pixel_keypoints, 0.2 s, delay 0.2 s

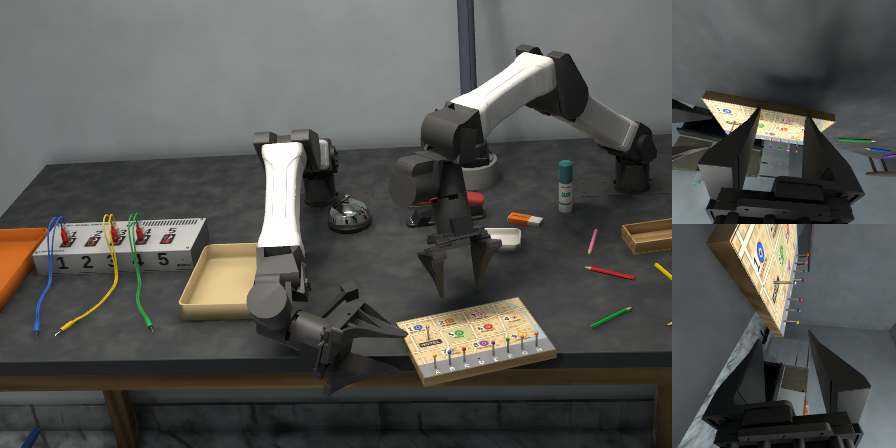R 87 185 1439, 90 32 -29, 18 -89 -42, 60. L 194 98 1559, 20 98 4, 97 -20 15, 58. Camera 1675, -11 -88 -47

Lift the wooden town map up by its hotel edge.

R496666505563741508575674507 L615409507646516505607525505
